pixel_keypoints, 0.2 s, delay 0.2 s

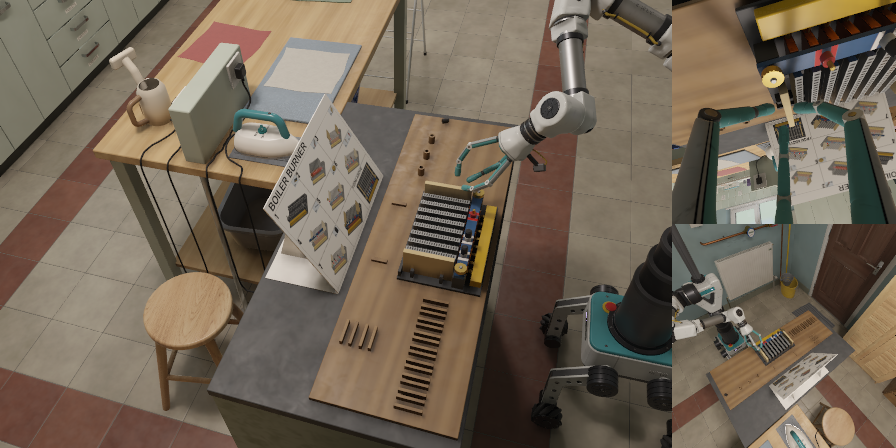R 324 -112 1525, -57 46 69, -74 9 -67, 30, tips 0 -21 199, 19 10 200, -19 11 199. Base. Camera 1202, -7 -67 -74

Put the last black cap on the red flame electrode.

R658359538625395532621405534t500500500i500500499m500500500 B500500500
